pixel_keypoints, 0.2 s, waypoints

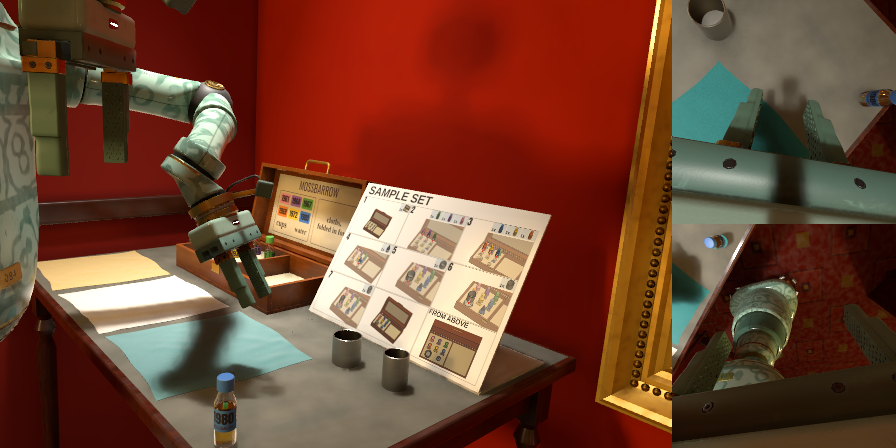R -211 -59 463, -5 98 19, 1 19 -98, 110. L -121 103 808, 43 90 0, -34 17 -93, 41. Base. Camera 1200, 5 -98 -19

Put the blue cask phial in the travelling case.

R248173499282388499215404499 L370510436395636433417616437 B500500499
